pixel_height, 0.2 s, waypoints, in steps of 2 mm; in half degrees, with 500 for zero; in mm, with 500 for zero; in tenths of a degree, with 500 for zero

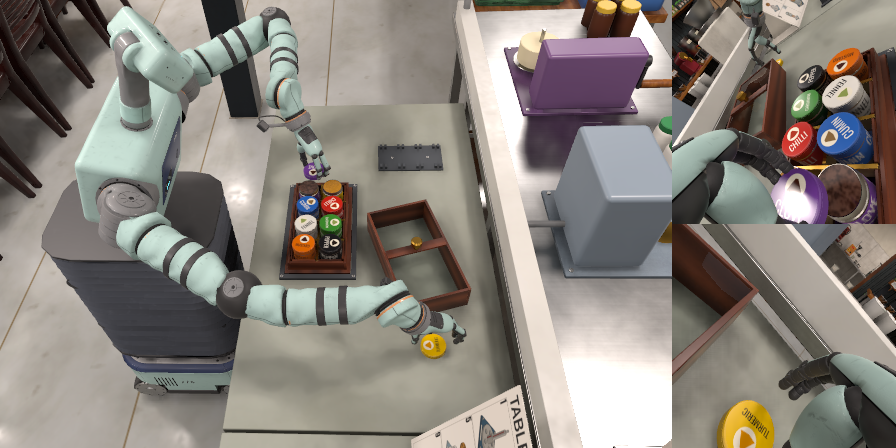R 154 1028 539, 0 100 1, 100 0 6, 72, tips 13 -3 104, 20 82 105, 5 82 105. L -109 964 992, 0 100 1, -68 0 73, 46, tips 13 -10 105, 20 -68 105, 4 -70 105. Base. Camera 1873, -4 77 64, 100 5 0

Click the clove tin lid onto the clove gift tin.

R434338422499500500501t500500500i500501500m500501500 L307176450499500500486t503464489i498519497m500519495 B500500500
